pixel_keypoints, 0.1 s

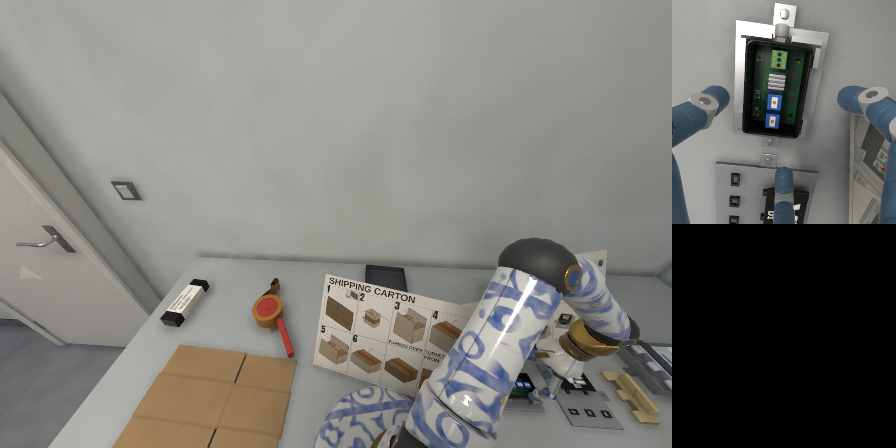R 534 415 624, -18 79 58, 43 -47 77, 94, tips 0 -55 147, 47 27 147, -47 28 147. Base. Camera 1631, 0 -80 -60

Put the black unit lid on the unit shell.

R733690506708756500694689511t500498500i503501500m497502500 B500500500
